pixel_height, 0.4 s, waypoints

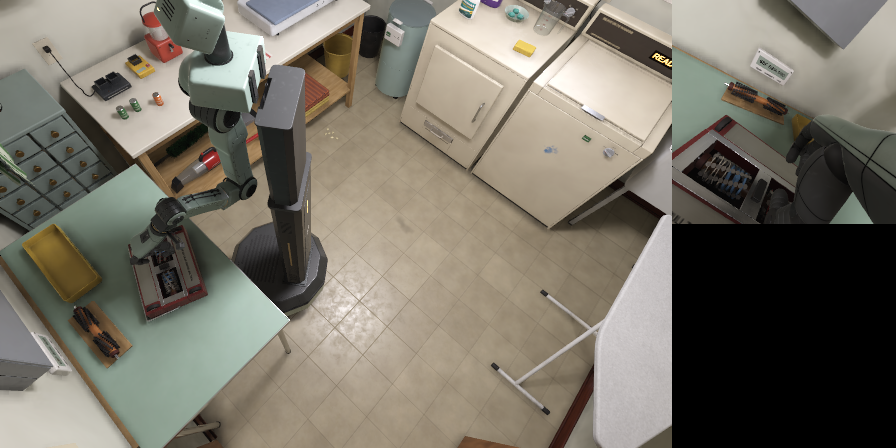R -562 1225 459, -3 100 -1, -90 -3 -43, 26, tips 22 25 129, 22 88 131, 7 52 89, -13 48 80. Base. Camera 1359, 6 89 45, 100 -6 0

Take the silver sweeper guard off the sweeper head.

R163266059499499499501t500500500i500500500m500500501r501500500 B500500500
